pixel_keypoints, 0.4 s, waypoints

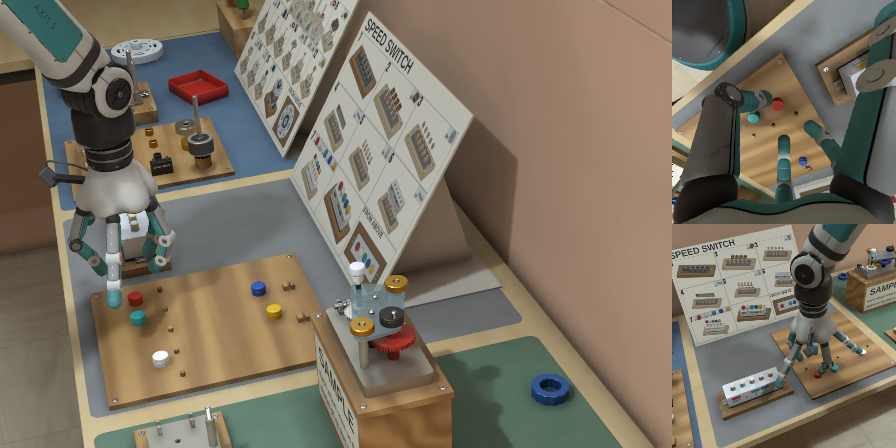R -279 48 1494, 6 86 51, 94 -21 25, 55, tips 0 -36 146, 112 -37 129, 21 29 147, -21 29 146, -110 -36 132. Camera 1642, -6 -86 -50

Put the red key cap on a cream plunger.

R281457497266584497325564498t500500500i500500499m500500500r500500500l497499497
